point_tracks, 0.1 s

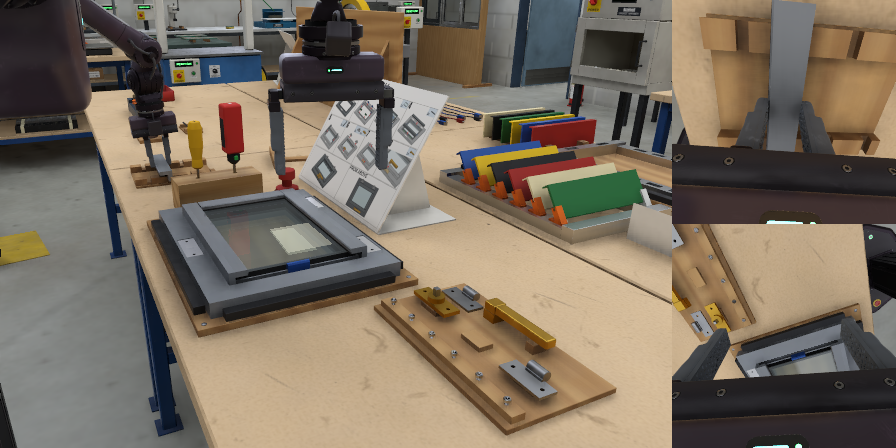R -5 -75 680, 0 93 37, -98 7 -17, 110. L -457 -164 1499, 6 92 40, 92 -21 34, 30. Base. Camera 452, 0 -93 -37
0: (330.0, 53.9, 0.635)
1: (384.0, 156.8, 0.691)
2: (275.3, 162.4, 0.669)
10: (150.5, 114.2, 1.452)
11: (169.0, 158.3, 1.508)
12: (149.4, 161.6, 1.491)
base: (0.000, 0.000, 0.000)

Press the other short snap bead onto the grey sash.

0: (330.0, 53.9, 0.635)
1: (384.0, 156.8, 0.690)
2: (275.3, 162.5, 0.669)
10: (151.4, 113.7, 1.453)
11: (166.5, 158.5, 1.506)
12: (151.6, 160.7, 1.493)
